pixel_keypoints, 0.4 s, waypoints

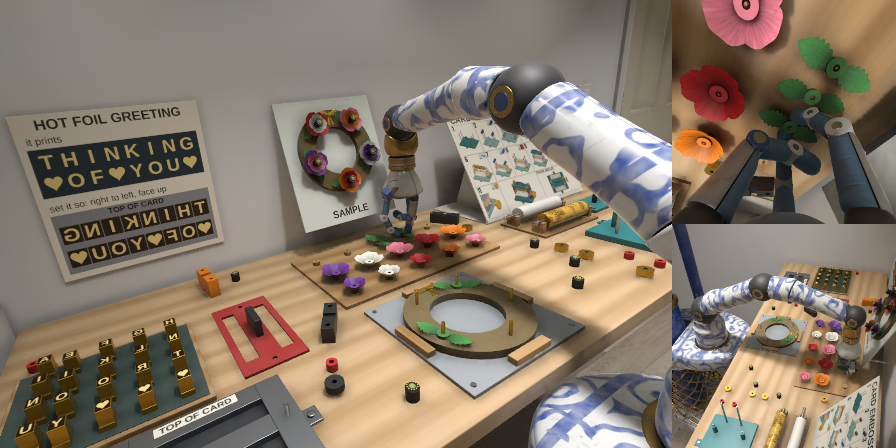R 163 17 893, 10 94 32, -50 -23 84, 26, tips 0 29 102, 15 9 147, -15 8 147. Base. Camera 344, -9 -94 -32

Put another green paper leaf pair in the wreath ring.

R569422474576500482567496469t500500500i494499499m504499499 B500501500
